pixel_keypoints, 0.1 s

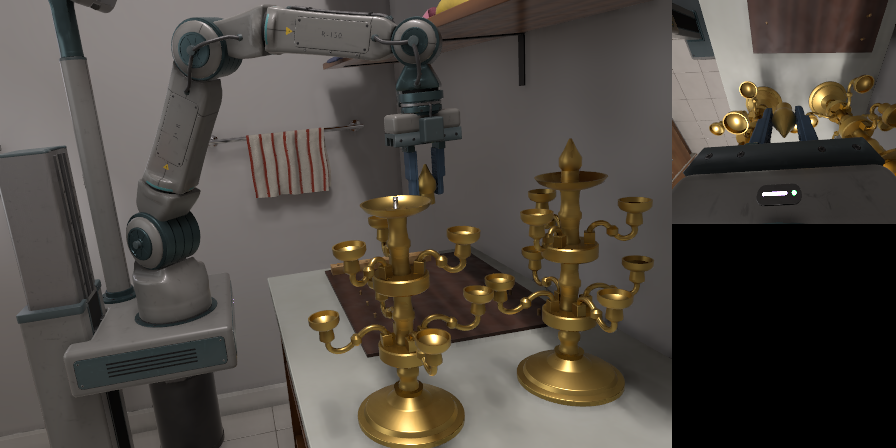R 145 -58 859, 10 97 24, 96 -15 22, 31. Base. Camera 479, -10 -97 -23

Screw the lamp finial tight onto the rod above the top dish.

R572298447566421446588416452 B500500500
